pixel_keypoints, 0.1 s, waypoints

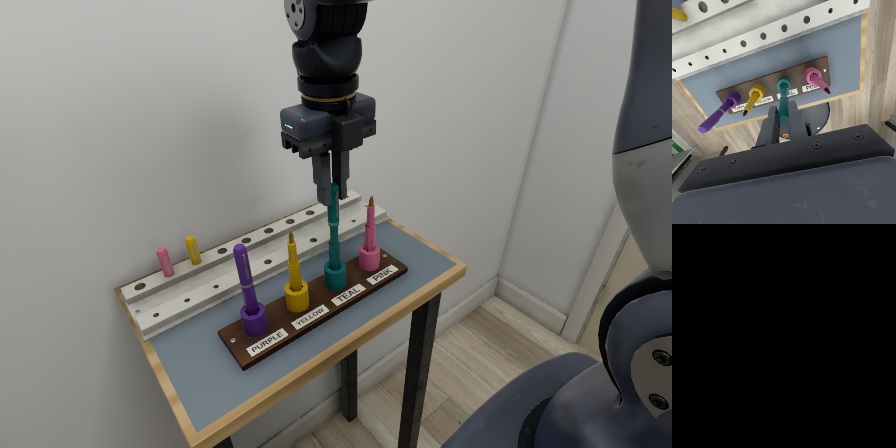R -5 -43 549, 3 82 57, 79 -37 49, 15. Base. Camera 434, -3 -82 -57

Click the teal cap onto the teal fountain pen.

R491318500489455506500447493 B500500500
